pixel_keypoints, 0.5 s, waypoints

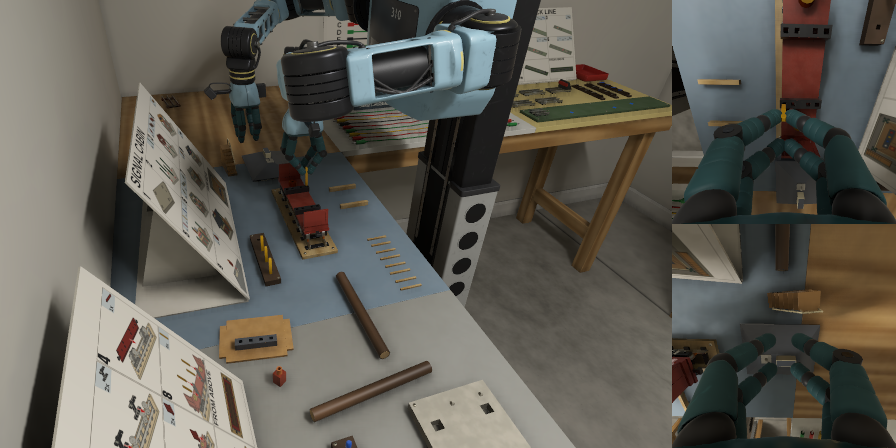R -225 -229 1152, -4 81 58, -37 -55 75, 15, tips 19 -16 131, 19 16 131, -19 15 131, -19 -16 131. L -73 -132 1022, -2 84 54, -94 17 -30, 1, tips 19 8 131, 19 -9 131, -19 -5 131, -19 7 130. Base. Camera 588, 4 -82 -58

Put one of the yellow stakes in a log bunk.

R407294500412369497409359502i500500500m500500500r500500500 L466343508463420508469419506t500495498i500508496m500507497r500494497 B500500500
